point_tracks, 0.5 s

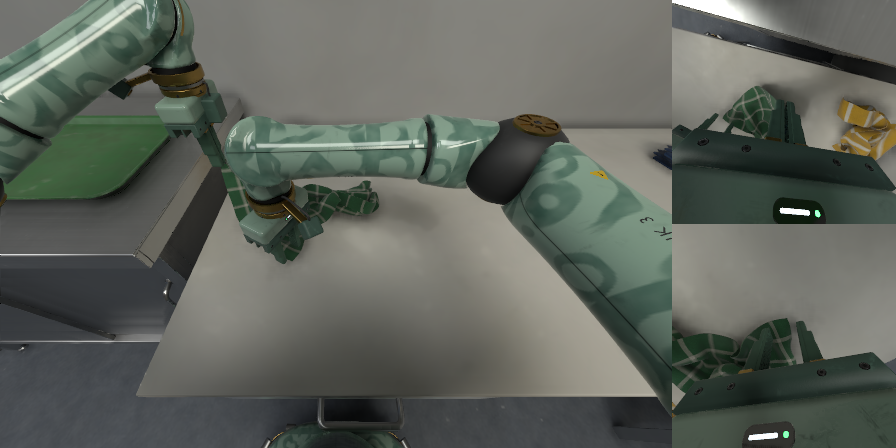R -93 48 435, 0 65 76, -50 66 -56, 35. L -232 -127 437, 0 65 76, 0 -76 65, 2. Base. Head 0 50. Camera 1194, 0 -64 -77
0: (273.8, 203.7, 0.344)
1: (295.3, 237.9, 0.450)
2: (277.8, 258.2, 0.420)
10: (185.1, 90.2, 0.346)
11: (218.1, 154.6, 0.444)
12: (214.2, 161.0, 0.430)
base: (0.000, 0.000, 0.000)
head: (-0.001, 0.872)

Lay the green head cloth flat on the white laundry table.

0: (276.7, 208.6, 0.351)
1: (297.1, 241.1, 0.458)
2: (280.0, 261.2, 0.428)
10: (185.1, 90.1, 0.346)
11: (218.2, 154.5, 0.445)
12: (214.1, 161.2, 0.430)
